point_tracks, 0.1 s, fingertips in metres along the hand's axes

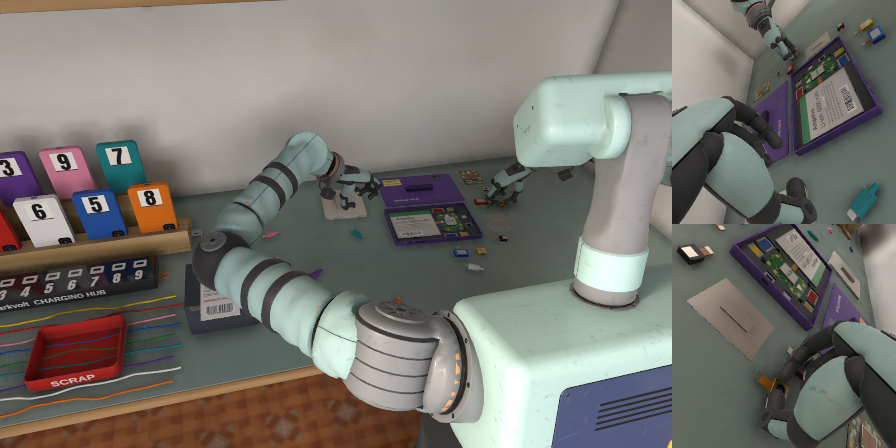R 403 -47 1141, -1 78 63, -100 5 -7, 4, tips 15 27 90, 16 50 91, 5 38 54. L 57 -45 1021, 14 71 69, -87 42 -25, 19, tips 14 -17 90, 14 -62 91, 6 -37 62. Base. Camera 683, 1 -77 -63
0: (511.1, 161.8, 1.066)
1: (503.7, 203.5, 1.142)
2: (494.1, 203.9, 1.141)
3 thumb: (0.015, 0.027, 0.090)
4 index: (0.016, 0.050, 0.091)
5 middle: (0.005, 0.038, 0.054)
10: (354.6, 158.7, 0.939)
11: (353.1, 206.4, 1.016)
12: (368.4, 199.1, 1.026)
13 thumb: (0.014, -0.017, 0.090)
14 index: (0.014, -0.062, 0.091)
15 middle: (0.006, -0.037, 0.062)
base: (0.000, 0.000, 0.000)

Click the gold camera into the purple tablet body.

0: (512.2, 158.2, 1.060)
1: (503.8, 200.4, 1.137)
2: (495.9, 200.8, 1.135)
3 thumb: (0.016, 0.037, 0.086)
4 index: (0.017, 0.041, 0.086)
5 middle: (0.005, 0.037, 0.054)
10: (354.6, 158.7, 0.939)
11: (353.2, 206.4, 1.016)
12: (368.4, 199.1, 1.026)
13 thumb: (0.014, -0.017, 0.091)
